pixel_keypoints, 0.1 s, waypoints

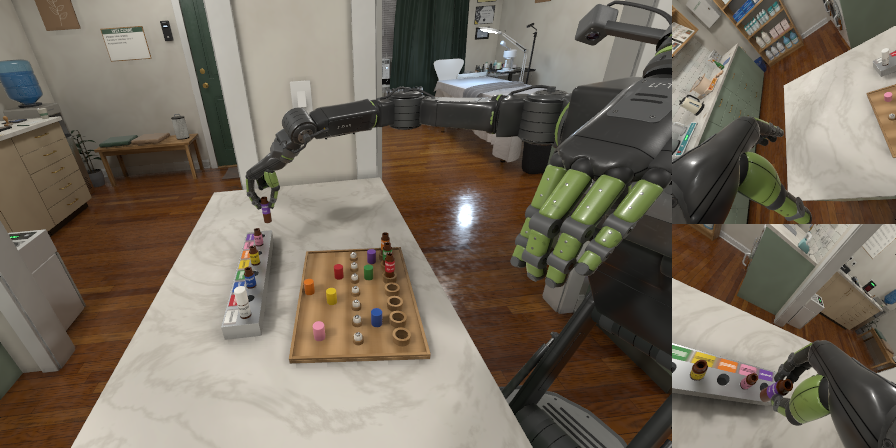R -182 -53 900, 3 88 47, -97 -8 22, 13, tips 15 32 124, 23 62 125, 6 60 125, -10 43 56, -22 41 51. L 216 14 315, 7 88 48, 91 -25 33, 96, tips 15 12 123, 21 -106 124, 4 -106 125, -13 -107 122, -28 -104 102. Base. Camera 511, -6 -88 -48

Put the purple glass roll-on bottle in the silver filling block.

R414403525423469525416467522t501511497i499494498m500495498r500500500l500500500 L780316498778498499691549498 B500500500
